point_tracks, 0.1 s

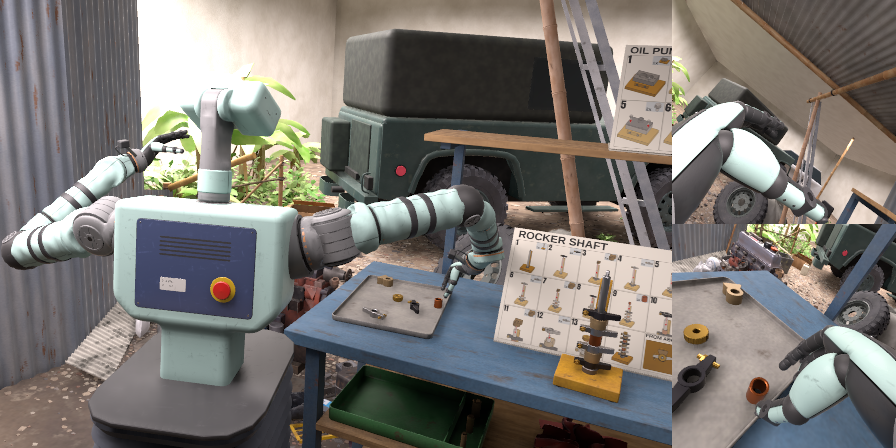R 308 188 1589, -44 86 25, 5 -26 96, 26, tips 12 12 104, 13 66 106, 5 37 62. L -420 -224 1540, 99 -11 4, 10 60 -79, 81, tips 13 10 103, 18 -89 104, 3 -89 105. Base. Camera 633, 5 -96 -26
0: (465.3, 253.4, 1.558)
1: (445.3, 292.5, 1.566)
2: (443.0, 286.4, 1.611)
3: (0.012, 0.012, 0.104)
4: (0.013, 0.066, 0.106)
5: (0.005, 0.037, 0.062)
10: (137.5, 145.9, 1.535)
11: (179.4, 150.3, 1.500)
12: (183.7, 132.5, 1.580)
13: (0.013, 0.010, 0.103)
14: (0.018, -0.089, 0.104)
15: (0.003, -0.089, 0.105)
base: (0.000, 0.000, 0.000)

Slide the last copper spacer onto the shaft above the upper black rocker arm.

0: (460.8, 259.1, 1.566)
1: (440.8, 297.6, 1.577)
2: (439.0, 292.2, 1.616)
3: (0.012, 0.017, 0.104)
4: (0.013, 0.060, 0.106)
5: (0.005, 0.036, 0.062)
